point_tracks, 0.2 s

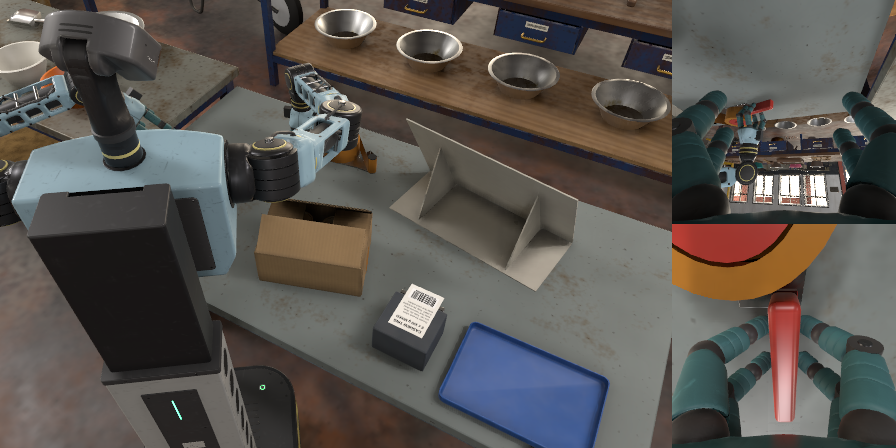R -90 -228 1623, 1 68 73, -26 71 -66, 18, tips 19 -17 131, 19 18 131, -19 18 131, -19 -17 131. L -435 -233 1371, 42 27 87, -69 -52 50, 96, tips 19 56 131, 19 -55 131, -19 -56 131, -19 55 131. Base. Camera 1839, -1 -68 -73
0: (301.6, 109.3, 1.535)
1: (305.7, 139.9, 1.635)
2: (301.8, 148.0, 1.610)
3: (0.019, -0.017, 0.131)
4: (0.019, 0.018, 0.131)
5: (-0.019, 0.018, 0.131)
6: (-0.019, -0.017, 0.131)
10: (118.9, 104.9, 1.267)
11: (143.7, 116.9, 1.399)
12: (169.0, 137.8, 1.342)
13: (0.019, 0.056, 0.131)
14: (0.019, -0.055, 0.131)
15: (-0.019, -0.056, 0.131)
16: (-0.019, 0.055, 0.131)
base: (0.000, 0.000, 0.000)

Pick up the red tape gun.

0: (301.5, 109.4, 1.535)
1: (304.8, 141.8, 1.630)
2: (302.7, 146.2, 1.616)
3: (0.019, 0.005, 0.120)
4: (0.019, -0.017, 0.111)
5: (-0.019, -0.018, 0.110)
6: (-0.019, 0.017, 0.111)
10: (119.0, 104.8, 1.266)
11: (143.7, 116.9, 1.399)
12: (169.1, 137.8, 1.341)
13: (0.019, 0.056, 0.132)
14: (0.019, -0.056, 0.131)
16: (-0.019, 0.056, 0.131)
